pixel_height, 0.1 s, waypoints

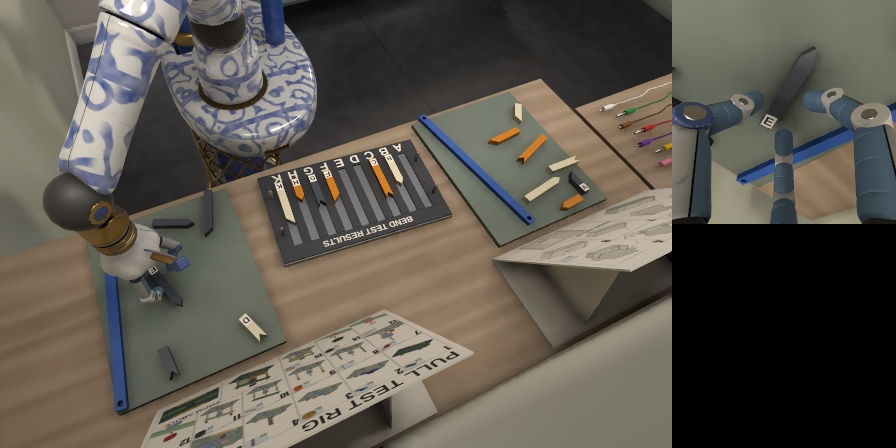R -299 687 286, 2 100 3, -73 4 -69, 38, tips 0 -27 147, 23 14 147, -23 13 146. Base. Camera 751, 2 87 50, 100 -3 0

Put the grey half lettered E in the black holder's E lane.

R153278060499500500501i500500500m500500500 B501501500
